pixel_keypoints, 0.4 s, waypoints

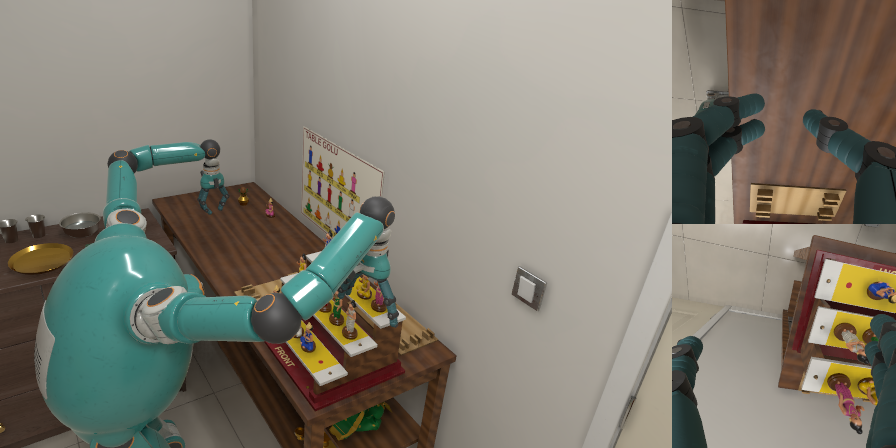R 74 186 1197, -5 89 46, -71 -36 61, 126, tips 0 -75 145, 12 75 146, -12 74 146. L -461 -60 1988, -4 89 46, 81 -24 53, 30, tips 0 24 145, 12 -23 147, -12 -23 147. Base. Camera 1907, 5 -89 -45

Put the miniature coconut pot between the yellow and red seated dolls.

R535553500t500499500i500500500m500500500 L359424557367464555355467555t500500500i500500500m500500500
